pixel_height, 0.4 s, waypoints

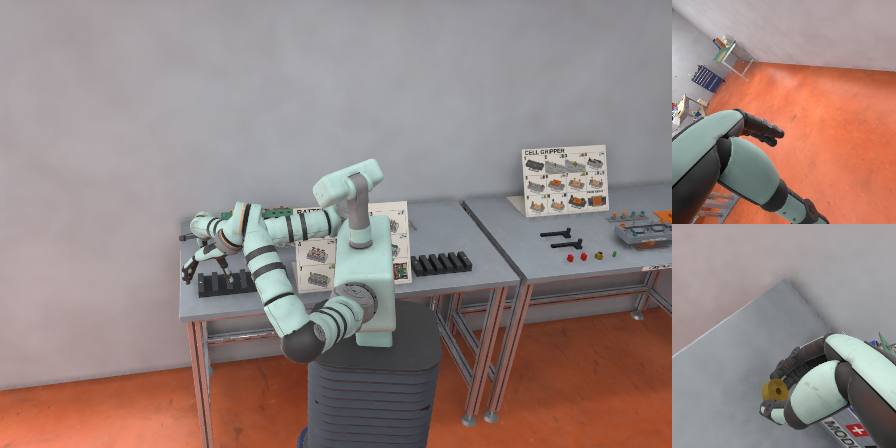R -453 1247 1811, 0 100 0, -18 0 98, 19, tips 13 24 105, 20 55 106, 5 56 106. L -266 832 1092, 0 100 0, 100 0 -4, 81, tips 13 10 103, 18 -89 104, 3 -90 105. Base. Camera 1287, 2 52 85, 100 -4 0

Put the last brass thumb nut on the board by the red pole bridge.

R210210183500501500485t501511497i499496499m500495498 L209278456500500500500
